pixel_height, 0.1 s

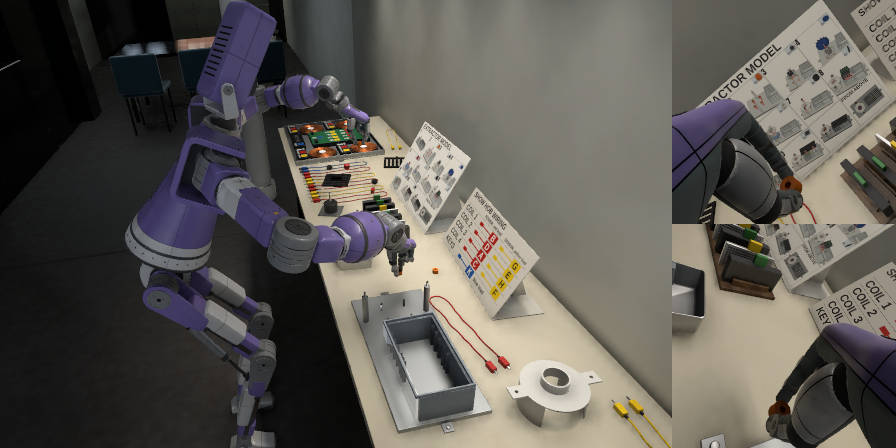R 131 804 1131, 0 100 -1, 51 0 86, 4, tips 15 33 124, 16 60 125, 7 44 64, -10 42 57. L 49 610 1676, 0 100 0, -100 0 -3, 4, tips 16 -33 124, 17 -59 126, 6 -45 63, -10 -43 56. Base. Camera 883, -3 49 87, 100 6 0

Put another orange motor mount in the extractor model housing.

R389278080500484500496t502516495i503485495m500500499r500501499 L359140272500500500496t502483494i502517494m500500500r500500500 B500500500
